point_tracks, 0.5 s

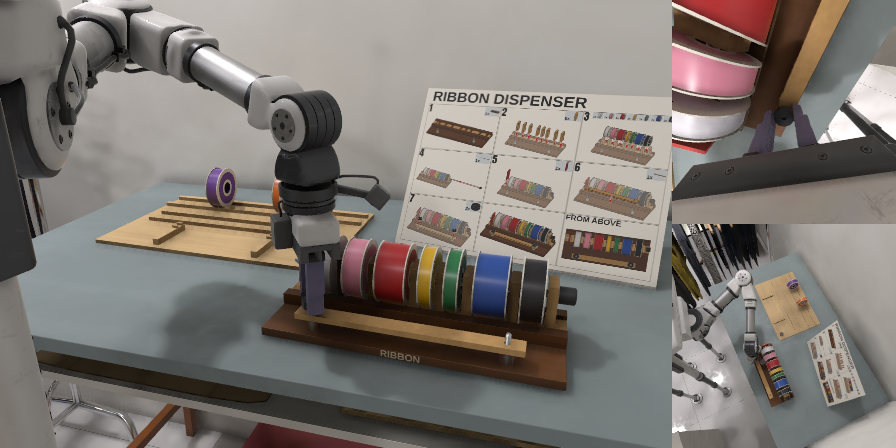R -30 94 717, 2 94 34, 26 32 -91, 26. Base. Camera 383, -2 -94 -33
0: (307.8, 207.3, 0.676)
1: (307.2, 289.8, 0.737)
2: (315.2, 305.7, 0.696)
base: (0.000, 0.000, 0.000)

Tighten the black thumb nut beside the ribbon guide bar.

0: (308.1, 207.4, 0.676)
1: (322.7, 292.5, 0.729)
2: (299.0, 302.8, 0.704)
